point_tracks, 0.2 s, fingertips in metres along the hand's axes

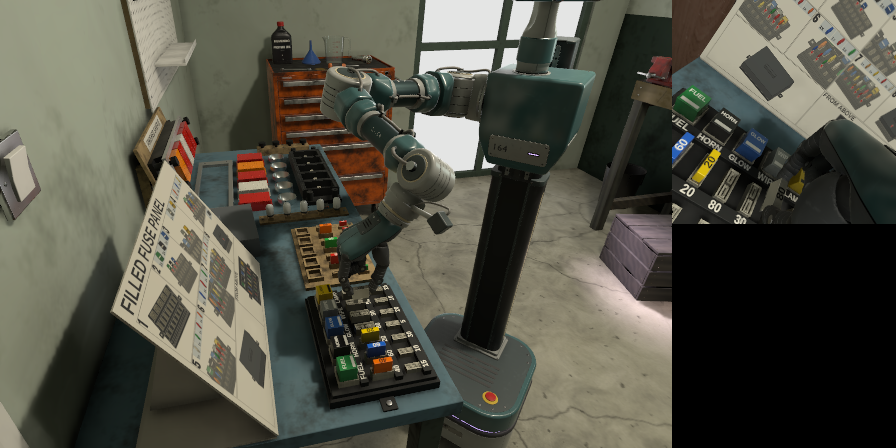R 42 110 725, -1 86 51, -97 11 -19, 13, tips 15 27 124, 15 65 125, 7 44 63, -10 41 57, -22 42 51. Camera 556, 0 -86 -51
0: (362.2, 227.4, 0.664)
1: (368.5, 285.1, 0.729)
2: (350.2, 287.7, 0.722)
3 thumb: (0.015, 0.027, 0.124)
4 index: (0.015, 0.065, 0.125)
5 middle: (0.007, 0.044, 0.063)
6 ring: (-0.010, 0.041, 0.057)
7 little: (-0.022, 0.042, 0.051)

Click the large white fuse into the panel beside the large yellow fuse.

0: (367.2, 241.1, 0.642)
1: (369.5, 300.2, 0.705)
2: (358.0, 301.9, 0.701)
3 thumb: (0.017, 0.049, 0.117)
4 index: (0.019, 0.043, 0.118)
5 middle: (0.007, 0.045, 0.062)
6 ring: (-0.010, 0.043, 0.056)
7 little: (-0.021, 0.042, 0.051)
